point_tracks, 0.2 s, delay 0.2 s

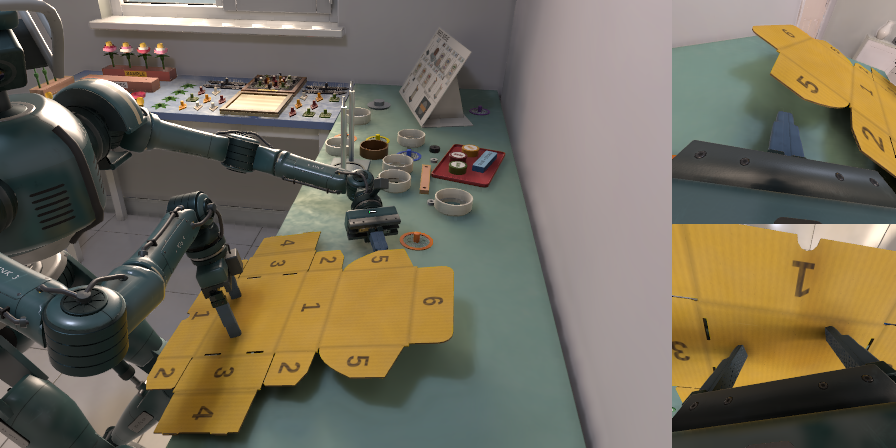R -186 157 983, 26 85 46, -16 -43 89, 110. L 97 70 1103, 20 75 -63, -98 11 -19, 0. Base. Camera 1415, 0 -86 -51
0: (209.2, 255.2, 0.928)
1: (232.7, 331.0, 0.925)
2: (233.6, 289.9, 1.041)
10: (368.4, 213.6, 1.178)
11: (377.9, 257.7, 1.101)
12: (387.3, 256.6, 1.104)
base: (0.000, 0.000, 0.000)

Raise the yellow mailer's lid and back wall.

0: (210.6, 261.1, 0.932)
1: (234.5, 336.5, 0.930)
2: (235.1, 294.5, 1.045)
10: (378.5, 231.9, 1.111)
11: (374.5, 278.2, 1.029)
12: (385.1, 278.5, 1.028)
